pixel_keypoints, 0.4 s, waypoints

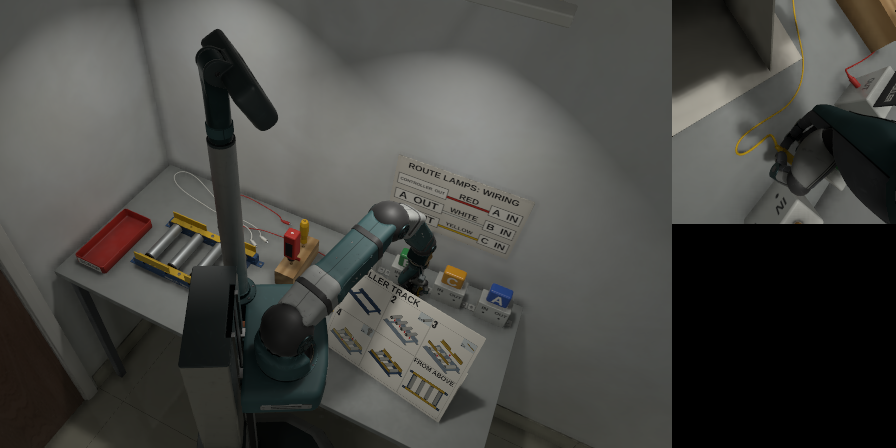R 272 231 1725, 51 72 46, -76 13 64, 0, tips 18 35 106, 19 55 108, 7 45 62. Base. Camera 1473, 7 -67 -73

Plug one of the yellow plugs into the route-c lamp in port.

R566568500584605502581605498t501512494i503487491m500500500 B500500500
